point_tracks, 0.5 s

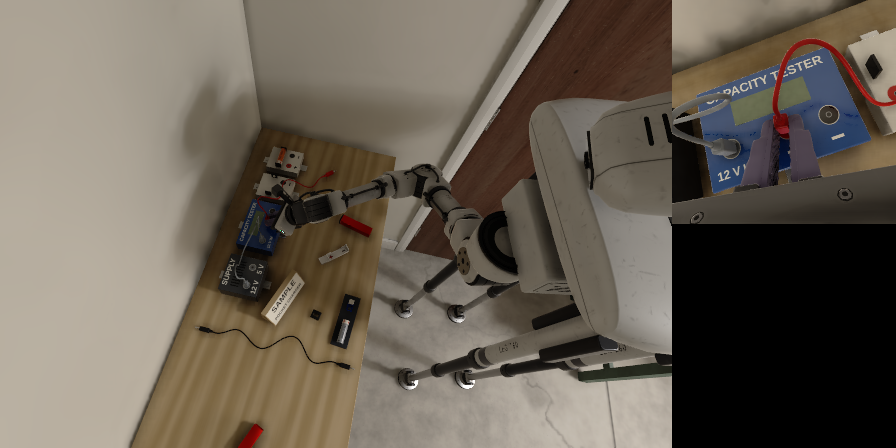R -198 -13 1073, -67 12 73, 34 -83 45, 11. Base. Camera 1036, 8 -45 -89
0: (292.8, 213.3, 0.985)
1: (267.1, 223.0, 1.066)
2: (271.5, 214.7, 1.080)
base: (0.000, 0.000, 0.000)

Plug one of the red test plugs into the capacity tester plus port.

0: (291.4, 215.8, 1.001)
1: (267.7, 224.2, 1.085)
2: (270.5, 218.8, 1.094)
